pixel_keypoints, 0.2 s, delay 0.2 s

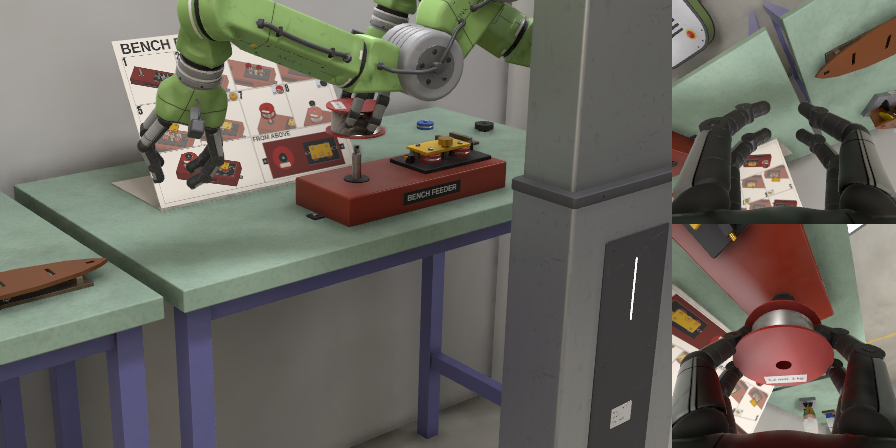R 36 -177 1747, -31 91 28, 13 33 -94, 65, tips 18 -41 146, 18 40 146, -18 42 146, -18 -42 146. L -221 -76 1461, -28 76 59, -95 -14 -27, 30, tips 18 23 146, 18 -23 146, -18 -23 147, -18 23 147. Base. Camera 569, 0 -94 -33

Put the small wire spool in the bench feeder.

R544245502519341498524356506t500520497i500466491m500469494r500532494 L357309500324413500357421499t500500500i500501500m500501500r500500500 B500500500
